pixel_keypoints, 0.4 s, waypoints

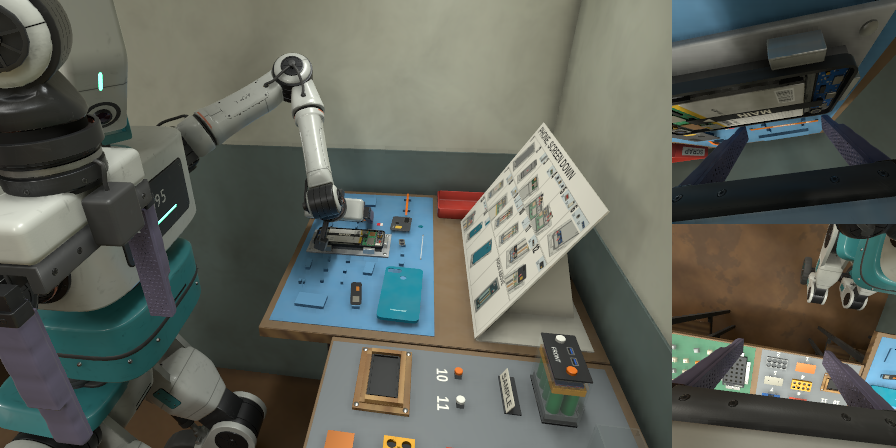R -183 113 388, 3 87 49, 14 -49 86, 128. L 24 -19 1158, 19 10 98, -98 -7 20, 119. Base. Camera 568, -3 -87 -49

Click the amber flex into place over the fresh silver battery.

L501462495483478494534482495 B500500500
